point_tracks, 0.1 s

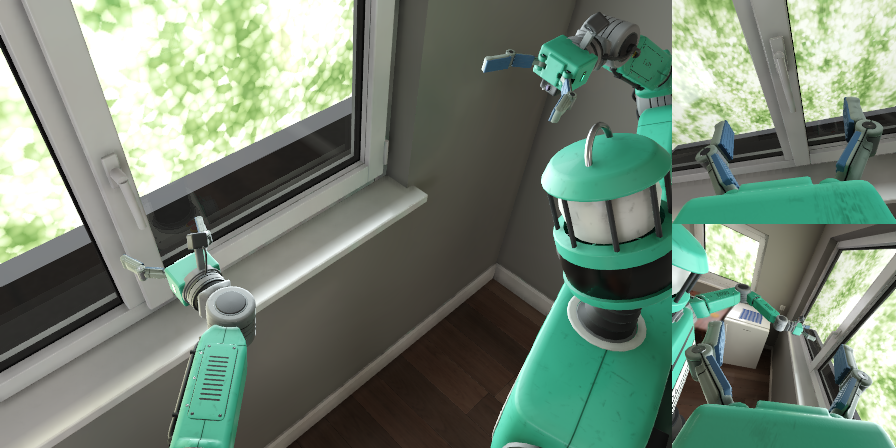R 272 -201 811, -80 47 -37, -59 -66 46, 116. L -296 25 923, -65 -53 54, 76 -46 46, 116. Camera 2009, -1 -71 -70
0: (568.2, 60.6, 0.855)
1: (551.6, 115.0, 0.780)
2: (483.8, 65.3, 0.842)
10: (197.6, 279.0, 0.858)
11: (196.6, 219.4, 0.954)
12: (124.2, 257.1, 0.892)

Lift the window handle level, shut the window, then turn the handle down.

done
